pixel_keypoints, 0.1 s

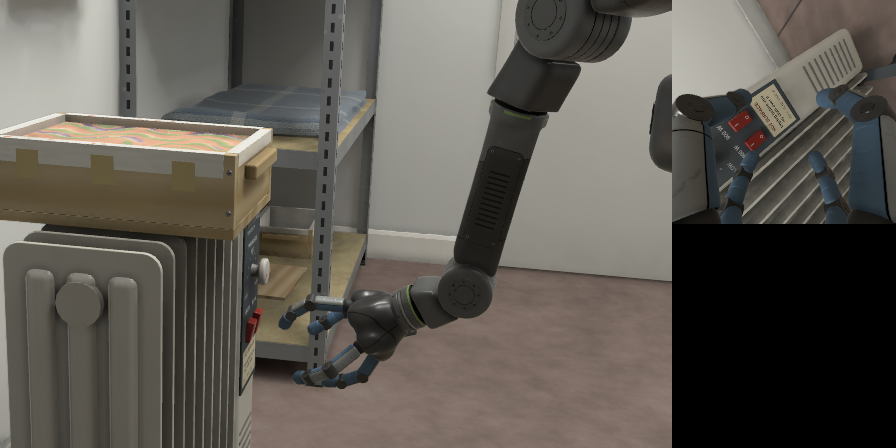R -37 180 1285, -84 40 37, -15 49 -86, 94, tips 0 -55 147, 55 0 147, 0 55 147, -55 0 147. Camera 898, 5 -97 -26

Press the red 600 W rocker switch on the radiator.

R542649503476655503461730500t500500500i500500500m500500500r500500500
